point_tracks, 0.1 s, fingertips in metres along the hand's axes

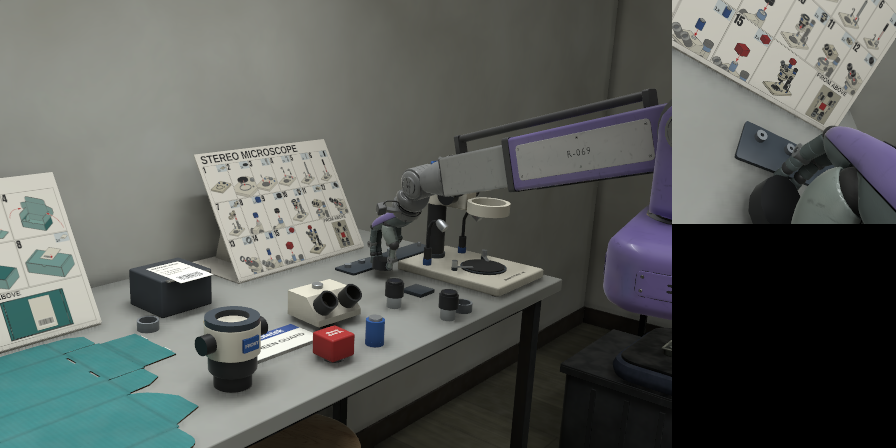R 106 83 1698, -3 97 25, -47 -23 85, 40, tips 16 19 122, 23 75 123, 6 72 124, -8 29 70, -16 30 61. Base. Camera 530, 3 -97 -24
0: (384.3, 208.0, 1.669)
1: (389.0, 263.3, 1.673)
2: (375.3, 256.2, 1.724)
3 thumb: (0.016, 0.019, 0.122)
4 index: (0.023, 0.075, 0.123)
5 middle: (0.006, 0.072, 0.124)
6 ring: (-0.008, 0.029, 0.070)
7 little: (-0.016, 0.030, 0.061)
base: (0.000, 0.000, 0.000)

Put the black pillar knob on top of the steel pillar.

0: (389.5, 186.7, 1.665)
1: (392.6, 241.3, 1.675)
2: (381.9, 236.4, 1.713)
3 thumb: (0.016, 0.039, 0.118)
4 index: (0.023, 0.071, 0.122)
5 middle: (0.005, 0.056, 0.119)
6 ring: (-0.008, 0.028, 0.066)
7 little: (-0.016, 0.030, 0.060)
